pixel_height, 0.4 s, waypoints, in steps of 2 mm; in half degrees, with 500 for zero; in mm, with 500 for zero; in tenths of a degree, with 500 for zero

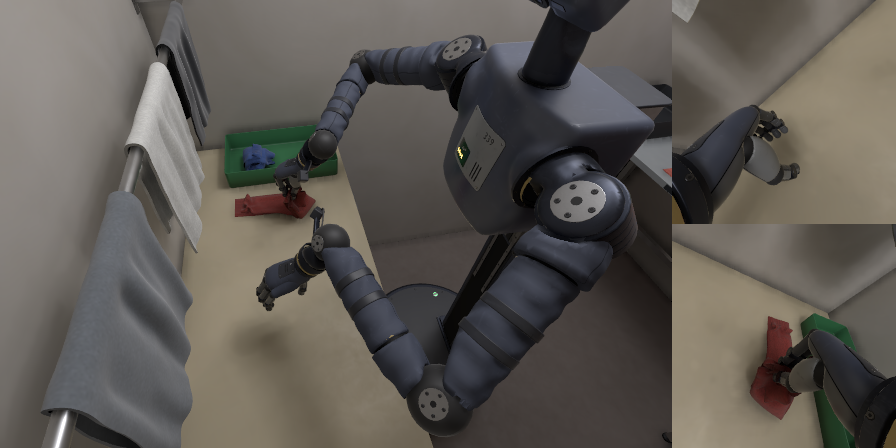R -136 741 742, 0 100 0, -96 0 29, 0, tips 17 37 126, 22 53 126, 4 52 126, -13 48 122, -27 49 110. L -114 722 405, 0 100 0, 99 0 11, 52, tips 15 -13 124, 21 -80 125, 4 -80 125, -13 -81 122, -27 -83 109. Base. Camera 1636, 0 76 65, 100 0 0

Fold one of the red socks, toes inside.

R288193447500498500500t503541478i497477489m501490494r500500500l500500500 L285291457t500500500i500500500m500499500r500500500l500500500
